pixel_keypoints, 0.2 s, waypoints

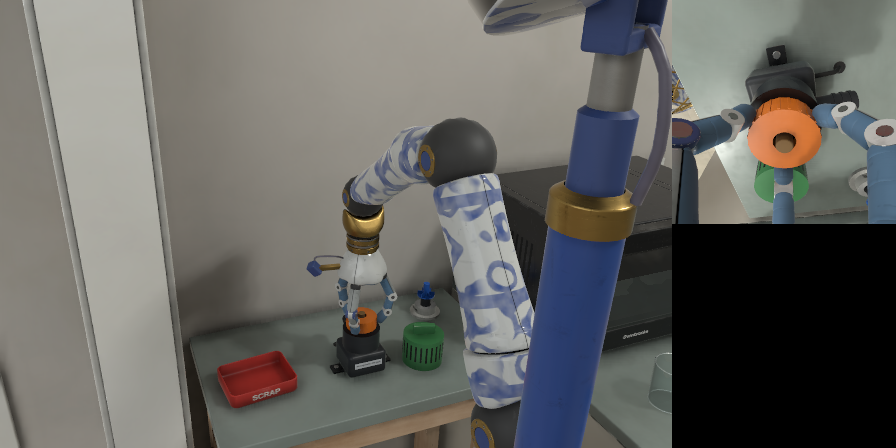R 48 179 1195, 0 91 41, 34 -39 86, 53, tips 0 -34 147, 30 18 147, -31 17 147. Base. Camera 1622, 0 -91 -41

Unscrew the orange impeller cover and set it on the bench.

R525555500526650505522625496t500514496i483490494m518490494 B500500500
